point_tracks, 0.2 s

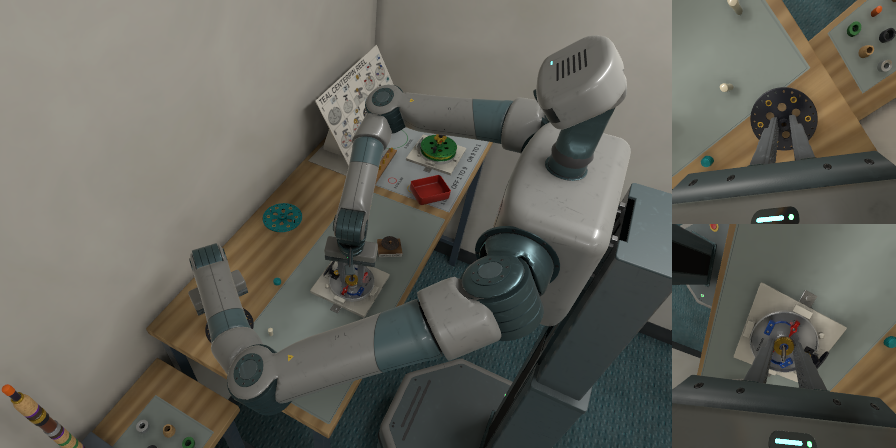R 44 150 1364, 4 57 82, -98 -14 14, 36. L -281 260 1287, 1 68 73, -86 38 -35, 21. Base. Camera 1139, -1 -68 -73
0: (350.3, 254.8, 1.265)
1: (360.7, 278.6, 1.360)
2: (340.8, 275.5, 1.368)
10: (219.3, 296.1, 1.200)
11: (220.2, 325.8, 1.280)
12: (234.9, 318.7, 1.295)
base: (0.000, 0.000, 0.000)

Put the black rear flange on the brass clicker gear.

0: (350.2, 255.8, 1.267)
1: (354.4, 278.5, 1.365)
2: (346.8, 277.3, 1.368)
10: (219.3, 296.3, 1.200)
11: (224.1, 324.1, 1.284)
12: (231.3, 320.6, 1.291)
